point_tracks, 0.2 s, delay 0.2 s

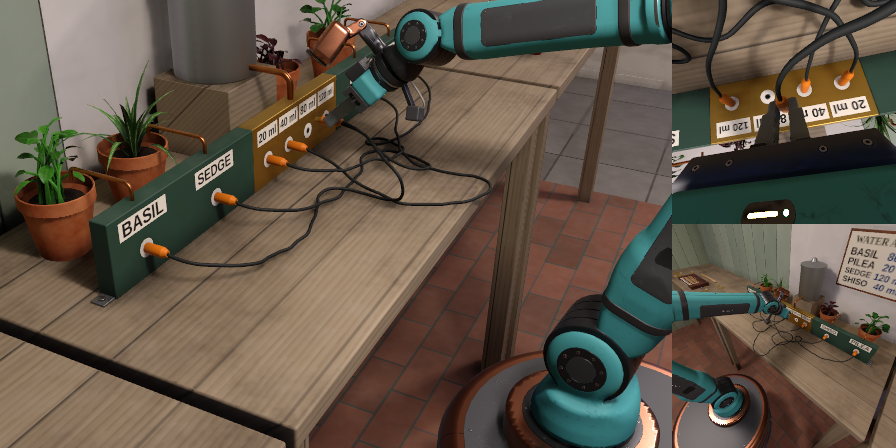R -3 -186 1403, -66 48 57, -37 45 -81, 14. Camera 627, 1 -87 -49
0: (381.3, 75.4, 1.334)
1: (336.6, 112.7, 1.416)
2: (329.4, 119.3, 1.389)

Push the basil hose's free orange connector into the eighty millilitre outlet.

0: (383.8, 71.7, 1.353)
1: (340.3, 108.2, 1.435)
2: (335.2, 111.9, 1.420)
